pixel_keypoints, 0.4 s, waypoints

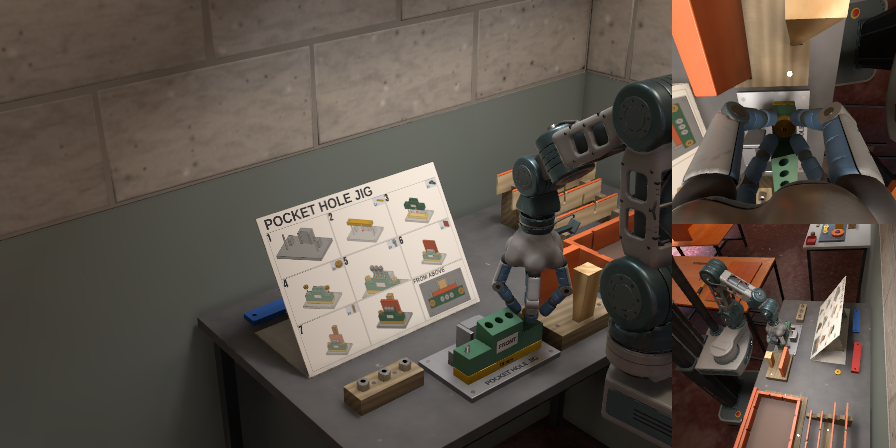R 353 150 1559, 4 90 43, -19 43 -88, 31, tips 0 -25 156, 25 0 157, 0 25 157, -25 0 157. Base. Camera 926, -4 -90 -44

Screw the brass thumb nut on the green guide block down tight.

R697522495693599497693622494t500497501i503500501m500503501r497500501 B500500501
